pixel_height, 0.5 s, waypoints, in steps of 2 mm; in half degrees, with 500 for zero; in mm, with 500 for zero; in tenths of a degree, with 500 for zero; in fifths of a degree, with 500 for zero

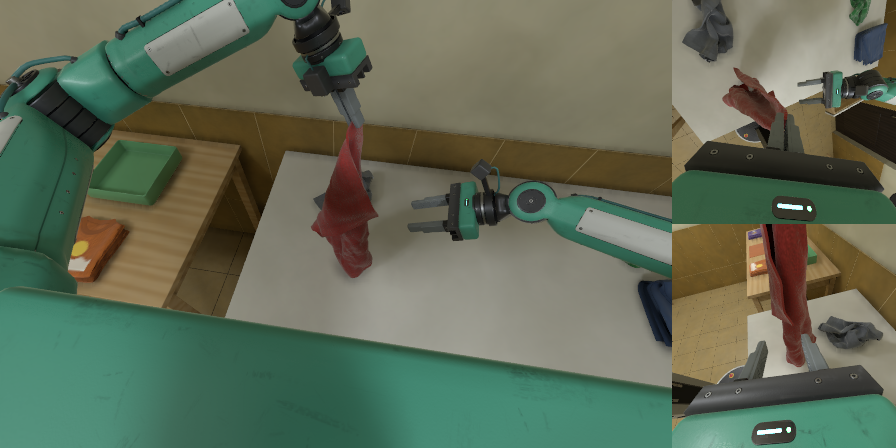R 172 526 355, -82 52 23, 26 -1 97, 50. L 32 334 429, 42 90 -11, 74 -41 -54, 3. Base. Head 9 57. Camera 1691, 0 84 54, 100 0 0

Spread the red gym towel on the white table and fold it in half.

R415215583500500499500 L354118678500500500501 B500500500 E499500
